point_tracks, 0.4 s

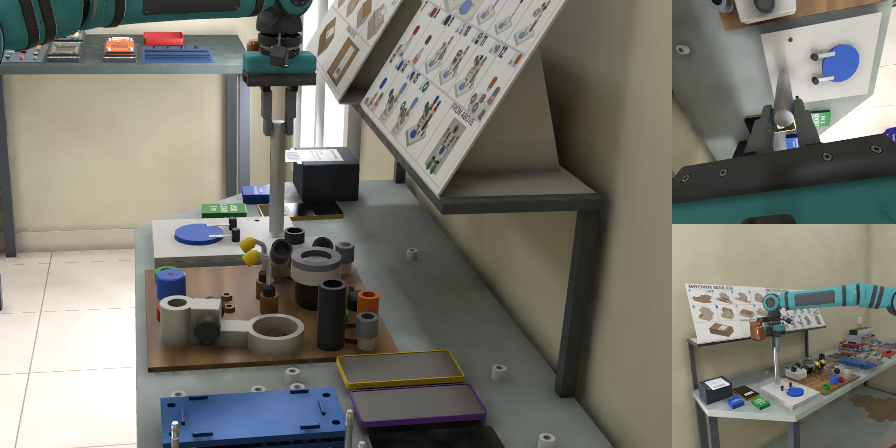R -94 -157 1633, -4 94 35, -96 5 -26, 24. Camera 637, 4 -94 -35
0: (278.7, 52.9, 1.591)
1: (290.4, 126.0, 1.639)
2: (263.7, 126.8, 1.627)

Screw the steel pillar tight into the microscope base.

0: (277.4, 52.5, 1.593)
1: (293.0, 124.8, 1.646)
2: (258.7, 127.2, 1.624)
